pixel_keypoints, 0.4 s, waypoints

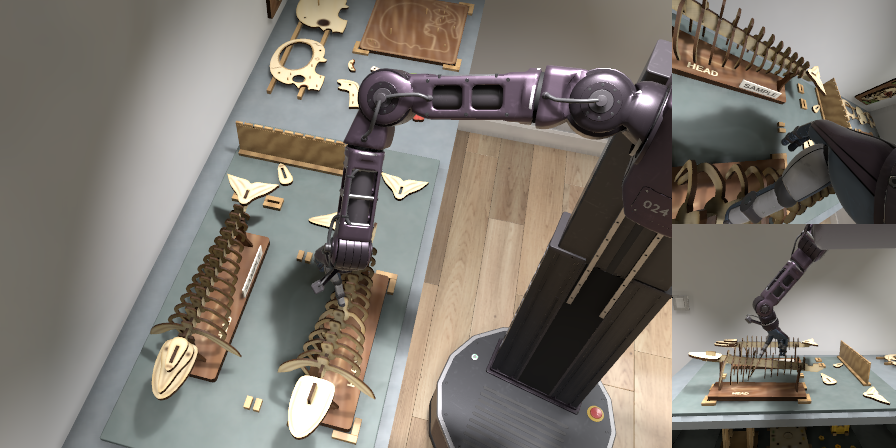R -1 109 1302, 21 64 74, -54 -55 63, 81, tips 36 -18 98, 20 82 105, 5 83 105, -8 33 56, -18 33 50. Base. Camera 1289, 0 -58 -81

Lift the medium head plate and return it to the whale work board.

R486521508511595512487554506t468534506i500500500m500500500r500500500l501500500 B500500500
